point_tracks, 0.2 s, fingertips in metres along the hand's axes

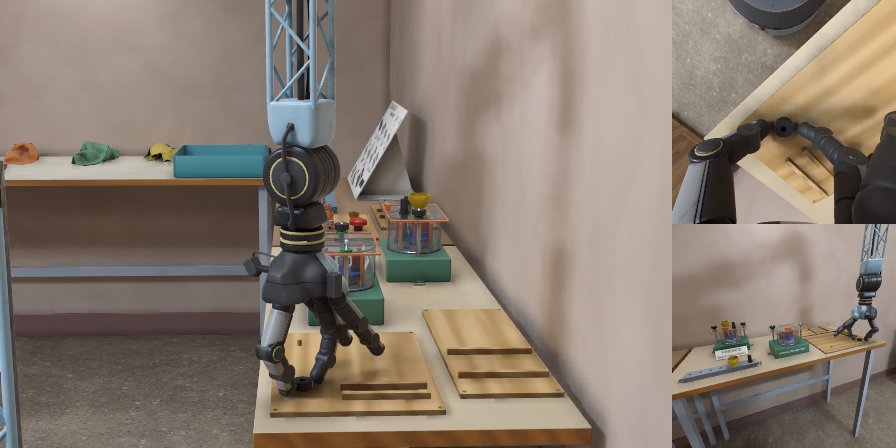R -46 205 1302, 0 98 20, 66 -15 74, 36, tips 0 -31 175, 30 125 157, 0 29 178, -30 125 157. Camera 484, 0 -98 -20
0: (301.6, 287.9, 1.278)
1: (287.6, 377.8, 1.281)
2: (315.6, 366.9, 1.323)
3 thumb: (0.000, -0.031, 0.175)
4 index: (0.030, 0.125, 0.157)
5 middle: (0.000, 0.029, 0.178)
6 ring: (-0.030, 0.125, 0.157)

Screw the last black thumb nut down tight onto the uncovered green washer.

0: (301.6, 288.0, 1.278)
1: (289.8, 377.1, 1.285)
2: (313.6, 367.9, 1.320)
3 thumb: (0.000, -0.027, 0.176)
5 middle: (0.000, 0.024, 0.178)
